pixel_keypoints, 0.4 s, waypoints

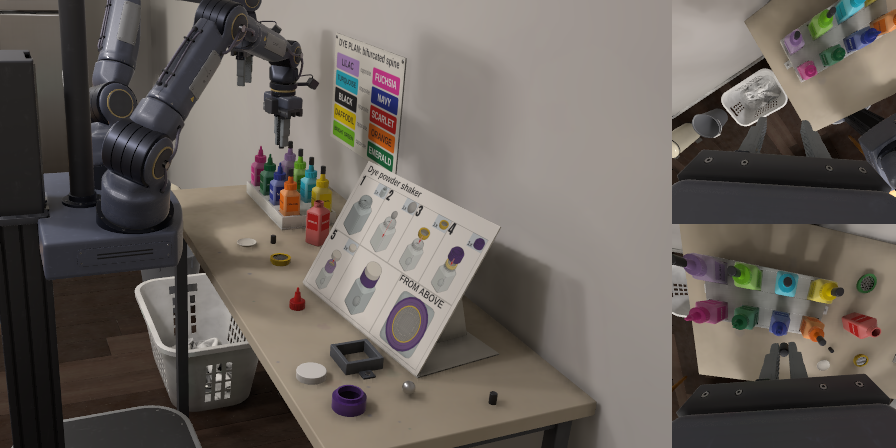R -140 -214 2041, -5 94 35, 62 30 -73, 12. L -258 -405 2227, -6 93 35, -21 33 -92, 49. Base. Camera 1582, 6 -93 -36

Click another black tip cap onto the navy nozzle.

R446314508443381506447384510 L409220499404287500412281500 B500500500
